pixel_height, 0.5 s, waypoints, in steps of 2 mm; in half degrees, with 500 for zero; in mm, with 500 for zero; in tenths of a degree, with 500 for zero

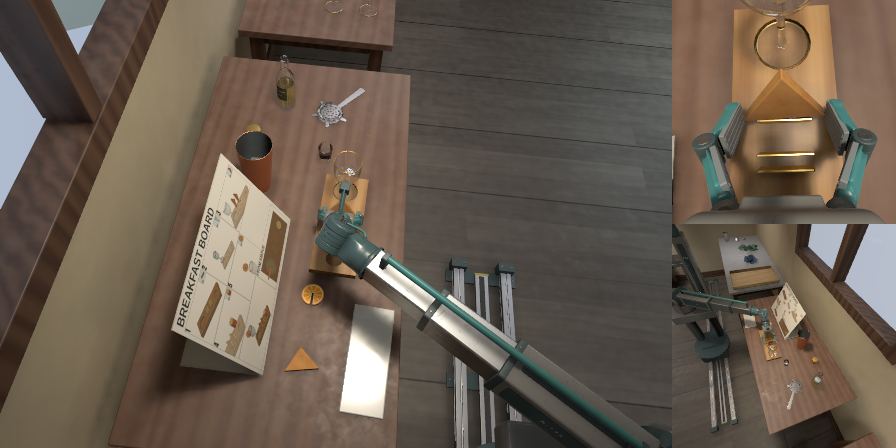R 62 1176 723, 10 71 69, 99 0 -15, 77. Base. Camera 2046, 3 86 51, 100 -4 0

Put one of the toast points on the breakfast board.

R341213434501504499495
